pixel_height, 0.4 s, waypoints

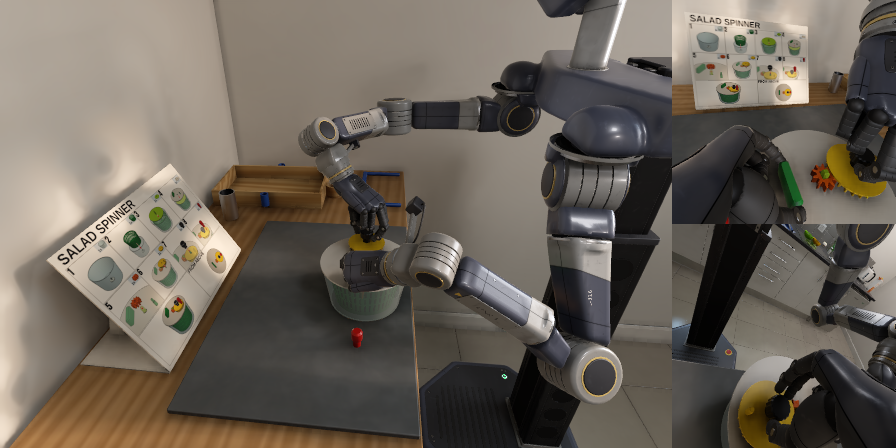R 61 471 751, 1 100 -1, 83 -1 -56, 31, tips 15 24 124, 23 69 125, 6 69 125, -10 40 66, -22 39 60. L 48 498 644, 7 73 68, 99 0 -11, 33, tips 15 -13 125, 15 -79 125, 6 -45 63, -10 -43 56, -22 -41 51. Base. Camera 637, -1 51 86, 100 2 0

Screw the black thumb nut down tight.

R366230166501480501499t500500500m500499500r500500500l500500500 L363269139500500500484t500479497i502520497m500501501r500500500l501501501 B500500500
